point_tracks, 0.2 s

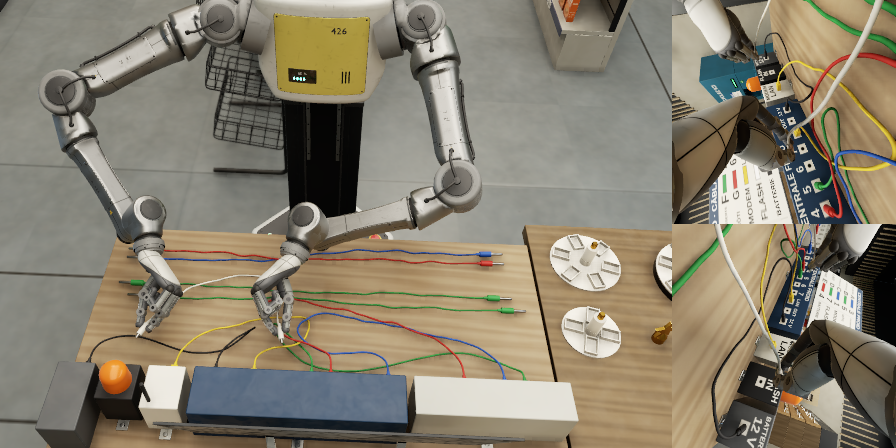R -397 208 1323, -39 90 -19, 90 34 -27, 0, tips 16 38 135, 18 60 136, 7 49 67, -11 47 60. L -119 217 1327, 23 95 -21, 96 -19 19, 0, tips 17 -40 135, 23 -61 136, 7 -48 68, -11 -47 60. Base. Camera 1246, 3 -65 -76
0: (171.1, 270.1, 1.345)
1: (141.8, 320.5, 1.325)
2: (149.7, 324.2, 1.320)
3: (0.016, 0.038, 0.135)
4: (0.018, 0.060, 0.136)
5: (0.007, 0.049, 0.067)
6: (-0.011, 0.047, 0.060)
10: (266.4, 271.0, 1.352)
11: (283.0, 325.0, 1.329)
12: (273.6, 327.2, 1.325)
13: (0.017, -0.040, 0.135)
14: (0.023, -0.061, 0.136)
15: (0.007, -0.048, 0.068)
16: (-0.011, -0.047, 0.060)
base: (0.000, 0.000, 0.000)

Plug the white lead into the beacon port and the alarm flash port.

0: (157.0, 275.3, 1.339)
1: (133.5, 329.0, 1.316)
2: (142.1, 331.6, 1.312)
3: (0.013, 0.060, 0.126)
4: (0.021, 0.037, 0.127)
5: (0.007, 0.049, 0.068)
6: (-0.011, 0.046, 0.061)
10: (252.2, 274.0, 1.344)
11: (260.8, 330.3, 1.318)
12: (251.2, 331.2, 1.316)
13: (0.018, -0.062, 0.127)
14: (0.021, -0.040, 0.127)
16: (-0.011, -0.046, 0.060)
